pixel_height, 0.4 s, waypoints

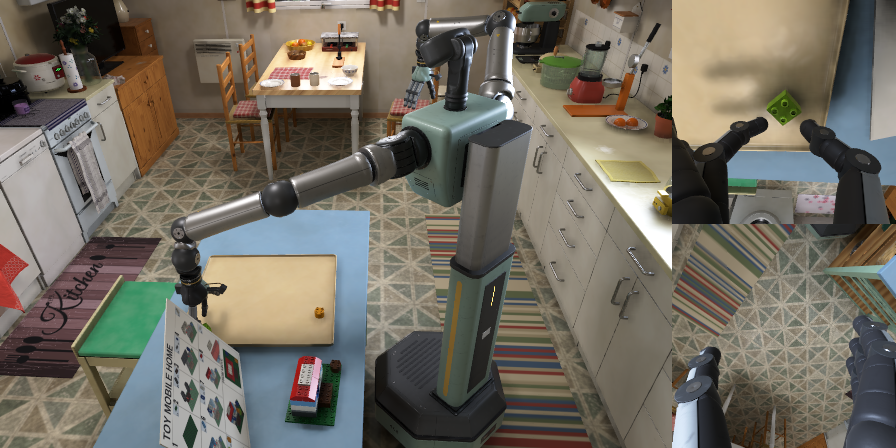R 343 717 1994, 0 100 0, -76 0 -65, 126, tips 0 -75 145, 23 74 147, 0 74 147, -23 74 147. L -442 1047 1059, 0 100 0, -8 0 -100, 32, tips 0 25 145, 23 -102 129, 0 -24 146, -23 -100 132. Base. Camera 1112, -2 56 83, 100 3 0

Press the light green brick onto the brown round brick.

R421099395500500500500 L202322042500500501499t500500500i500500500m500500500r500496496 B500500500
